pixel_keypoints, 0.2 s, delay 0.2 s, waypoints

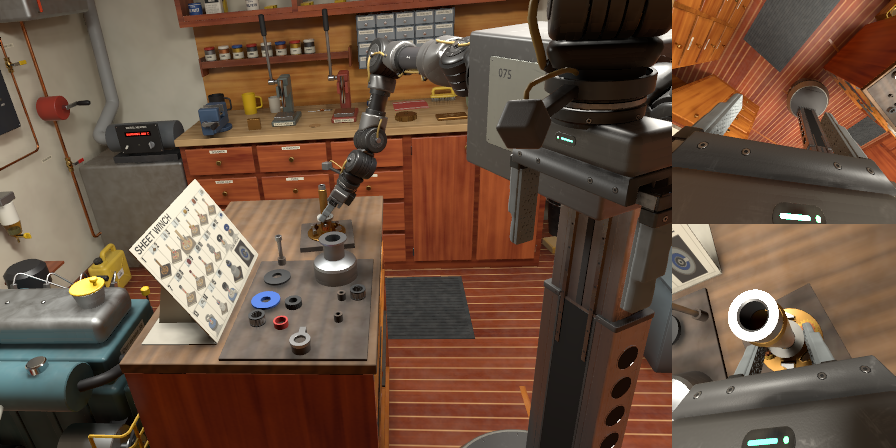R -34 -32 1607, -52 69 50, 23 -45 86, 51. L 197 28 420, 8 89 44, -39 -38 84, 110. Base. Camera 771, -9 -89 -44

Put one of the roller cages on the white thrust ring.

R508441499485491496492474501 L753335501 B500500499
